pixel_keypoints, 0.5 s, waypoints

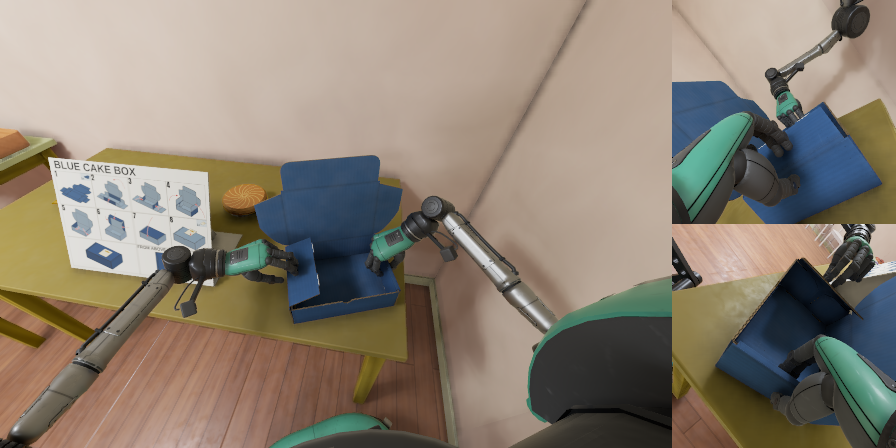R 127 125 661, 0 68 73, -98 14 -13, 8, tips 15 33 123, 23 54 123, 6 58 122, -10 43 54, -22 42 51. L -120 121 586, 61 44 65, -76 57 32, 32, tips 15 -24 124, 24 -71 126, 6 -70 125, -10 -40 66, -22 -39 60. Base. Head -18 42. Camera 592, 2 -71 -70

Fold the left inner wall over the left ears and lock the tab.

R553531521550572513543574515t502516495i499499499m500500500r500500502l501500501 L416544509446582510462567516t500499500i500501499m501500500r500500501l500500500 B500500500
